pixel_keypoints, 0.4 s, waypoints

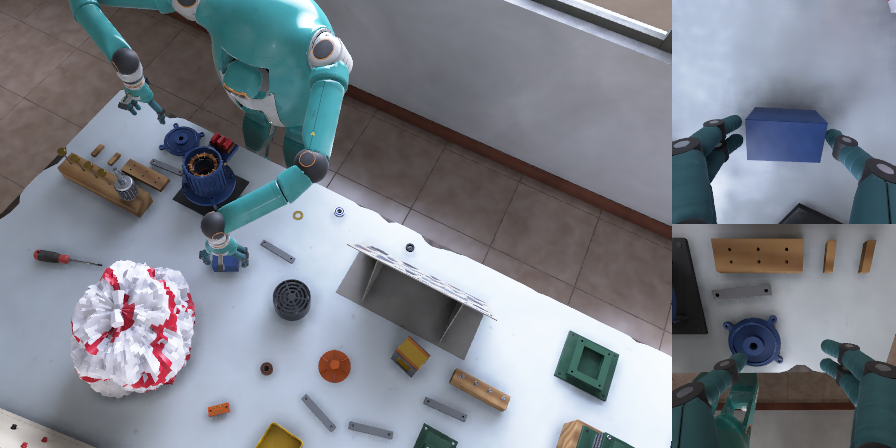R -600 -350 1712, -4 45 89, -90 -40 16, 81, tips 0 -50 145, 12 48 146, -12 48 146. L -332 112 1617, -5 46 89, -100 1 -7, 91, tips 0 55 145, 12 -54 146, -12 -54 147. Base. Camera 1529, 4 -46 -89

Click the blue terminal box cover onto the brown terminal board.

R302298500327345500299326500t500499501i500500500m500500500 L384529500376554501403553499t500485500i500516500m500515500 B500500500
